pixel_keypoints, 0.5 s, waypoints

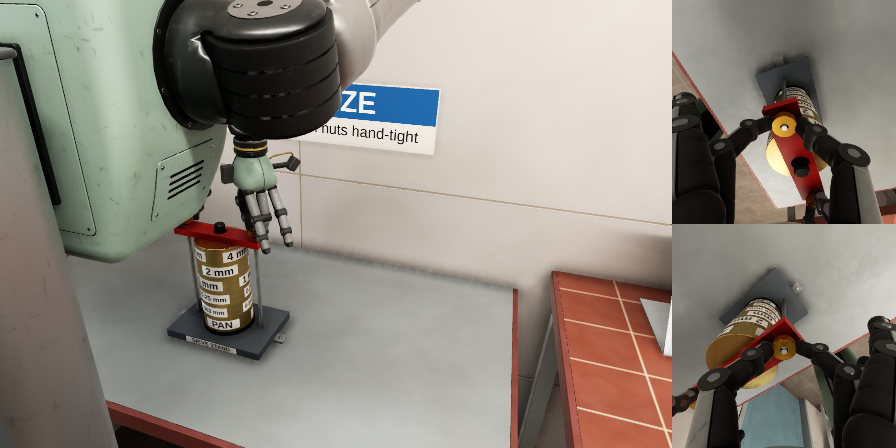R -156 6 882, -3 90 43, 59 36 -72, 19, tips 0 -19 144, 23 88 140, 0 17 146, -23 88 141. L -304 -17 929, -2 90 44, 67 -31 67, 19, tips 0 20 144, 23 -91 139, 0 -17 146, -23 -89 139. Base. Camera 650, 1 -90 -43

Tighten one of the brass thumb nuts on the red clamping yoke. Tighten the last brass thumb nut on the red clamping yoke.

R415414499423499495414507504t500509497i500491504m500485494r500502498 L342400500355487483345484517t500491496i500503502m500516494r500512506 B501500500
